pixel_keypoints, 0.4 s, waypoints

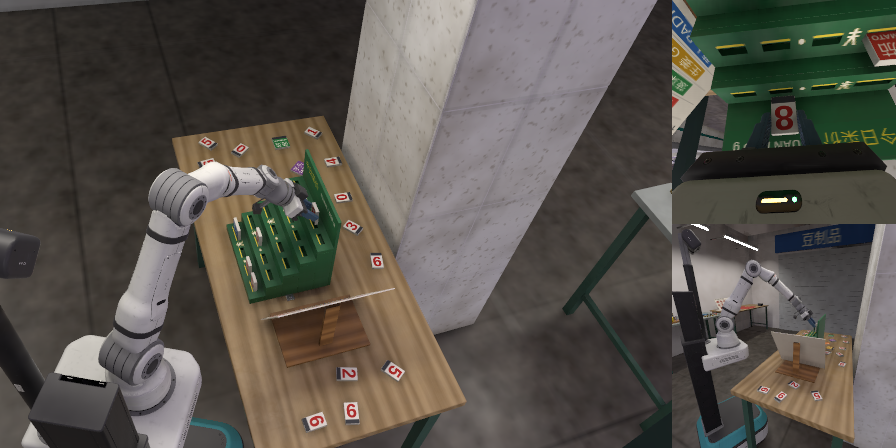R -72 -37 1745, 55 33 77, -34 -75 56, 37. Base. Camera 1572, 11 -63 -77

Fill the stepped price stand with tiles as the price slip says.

R449457500477488502472471498 B500500500
